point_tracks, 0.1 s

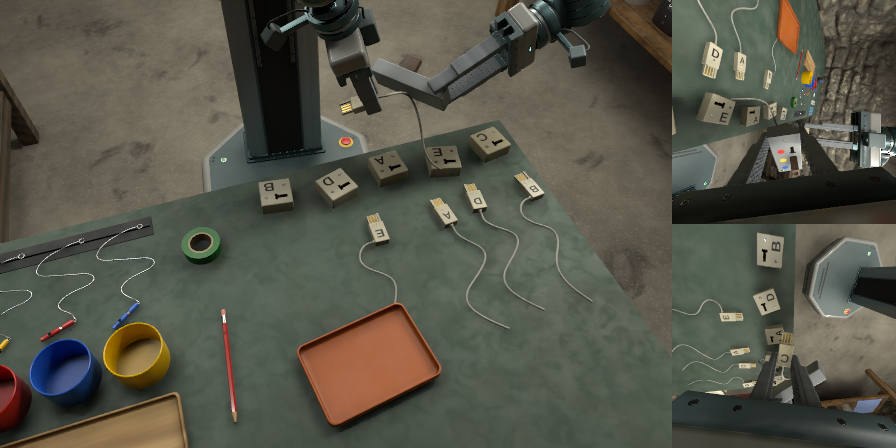R 55 -199 881, 31 40 86, -16 -87 46, 24. L 169 -214 911, -83 54 15, -28 -18 -94, 54. Camera 770, -1 -59 -81
0: (347.5, 45.3, 0.778)
1: (372.3, 107.6, 0.871)
2: (367.1, 86.2, 0.891)
10: (502.8, 48.4, 0.894)
11: (435.9, 82.1, 0.876)
12: (440.9, 100.2, 0.946)

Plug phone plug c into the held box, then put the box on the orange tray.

0: (336.8, 29.1, 0.774)
1: (363.4, 82.6, 0.876)
2: (358.4, 73.7, 0.885)
10: (503.1, 48.4, 0.894)
11: (436.5, 83.3, 0.881)
12: (440.7, 99.0, 0.942)
